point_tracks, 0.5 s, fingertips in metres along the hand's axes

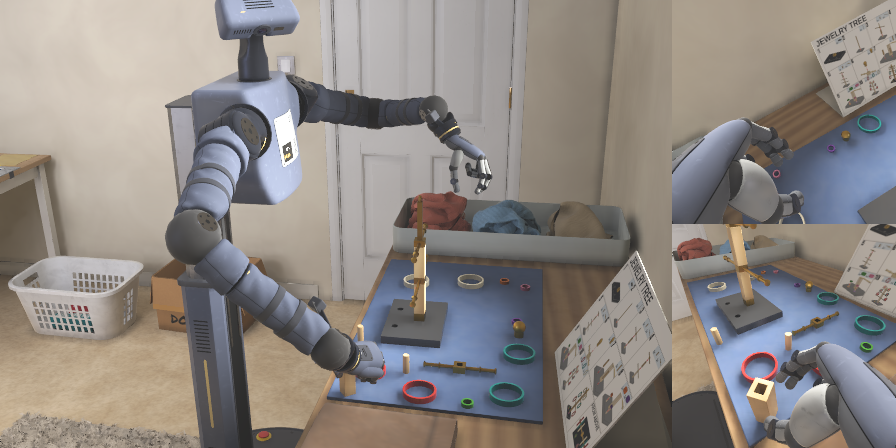R 33 299 1516, -23 56 80, 90 -18 39, 40, tips 15 19 124, 24 75 125, 7 74 125, -10 40 66, -21 39 60. L 333 -91 1866, -6 100 7, -94 -8 32, 38, tips 15 -21 125, 24 -73 126, 6 -73 125, -10 -40 66, -22 -39 60. Base. Camera 892, -4 -94 -35
0: (366.7, 343.7, 1.420)
1: (338.0, 372.4, 1.504)
2: (364.2, 364.8, 1.528)
3 thumb: (0.015, 0.019, 0.124)
4 index: (0.024, 0.075, 0.125)
5 middle: (0.007, 0.074, 0.125)
6 ring: (-0.010, 0.040, 0.066)
7 little: (-0.021, 0.039, 0.060)
10: (470.1, 139.3, 1.857)
11: (455.3, 186.2, 1.875)
12: (478.1, 187.7, 1.857)
13 thumb: (0.015, -0.021, 0.125)
14 index: (0.024, -0.073, 0.126)
15 middle: (0.006, -0.073, 0.125)
16 ring: (-0.010, -0.040, 0.066)
17 little: (-0.022, -0.039, 0.060)
base: (0.000, 0.000, 0.000)

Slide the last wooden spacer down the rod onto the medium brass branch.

0: (362.5, 356.6, 1.452)
1: (334.0, 383.7, 1.536)
2: (359.8, 376.0, 1.560)
6 ring: (-0.010, 0.041, 0.066)
7 little: (-0.021, 0.039, 0.059)
10: (470.1, 139.3, 1.857)
11: (455.2, 186.2, 1.875)
12: (478.1, 187.7, 1.856)
13 thumb: (0.015, -0.020, 0.125)
14 index: (0.024, -0.074, 0.126)
17 little: (-0.021, -0.039, 0.060)
